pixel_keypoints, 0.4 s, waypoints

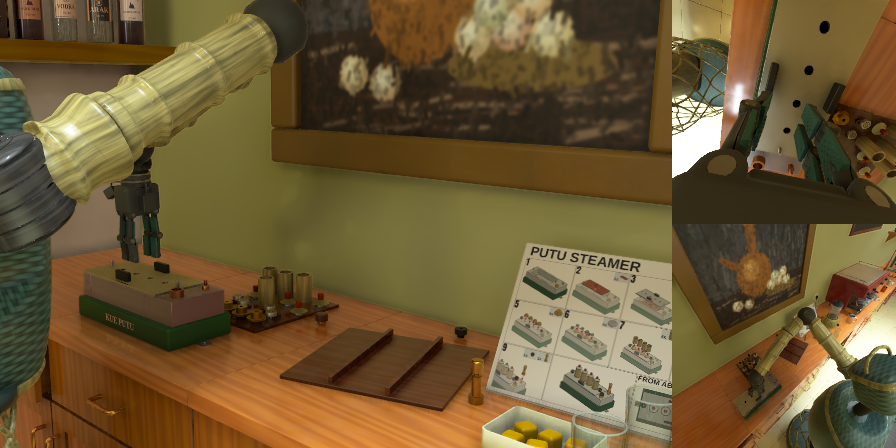R -426 58 1617, 1 98 21, 68 -17 72, 42. Base. Camera 536, 1 -98 -19

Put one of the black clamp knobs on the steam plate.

R369472492363557495384548492 B500500500
